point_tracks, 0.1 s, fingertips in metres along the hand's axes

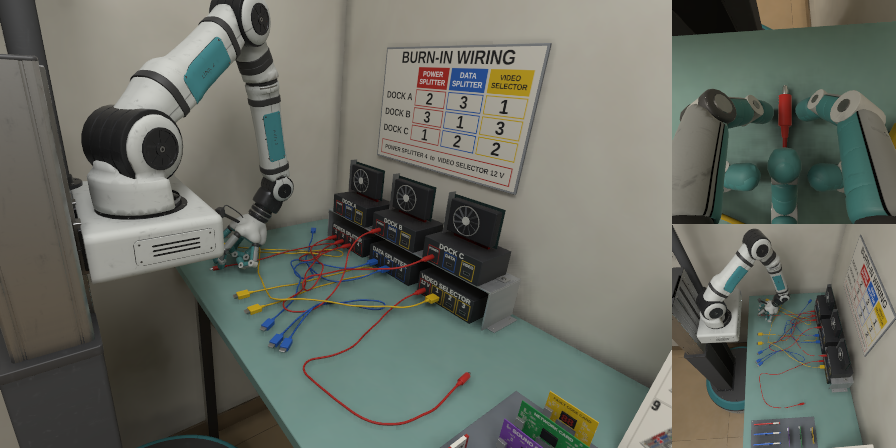R -293 110 1040, -53 84 1, 23 14 96, 35, tips 0 -28 145, 29 -9 146, 16 22 108, 13 -17 93, -26 -8 108. Base. Camera 1305, 6 -93 -36
0: (250.5, 226.3, 1.039)
1: (221.6, 263.4, 1.013)
2: (231.8, 264.2, 1.066)
3 thumb: (0.000, -0.028, 0.145)
4 index: (0.029, -0.009, 0.146)
5 middle: (0.016, 0.022, 0.108)
6 ring: (0.013, -0.017, 0.093)
7 little: (-0.026, -0.008, 0.108)
base: (0.000, 0.000, 0.000)

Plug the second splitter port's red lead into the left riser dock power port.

0: (250.6, 228.3, 1.041)
1: (221.7, 265.4, 1.016)
2: (232.0, 266.0, 1.068)
4 index: (0.029, -0.009, 0.147)
